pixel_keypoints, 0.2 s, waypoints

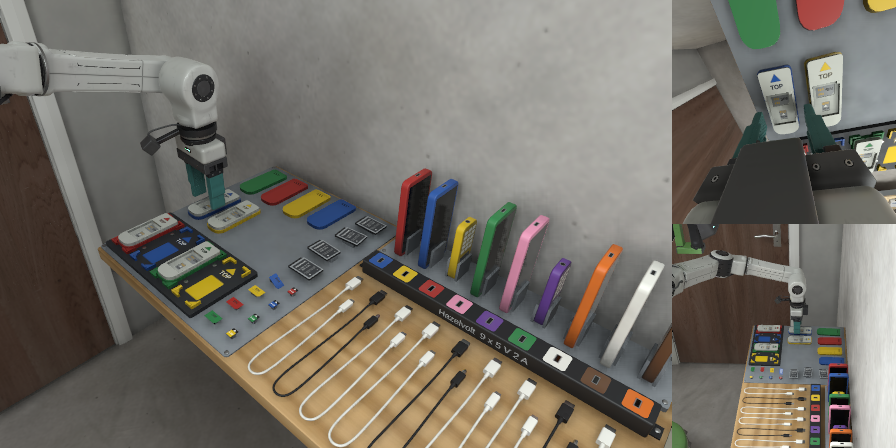R -252 -57 957, -2 81 58, 71 42 -57, 55. Base. Camera 544, 2 -82 -58

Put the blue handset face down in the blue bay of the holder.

R367372509 B500500500
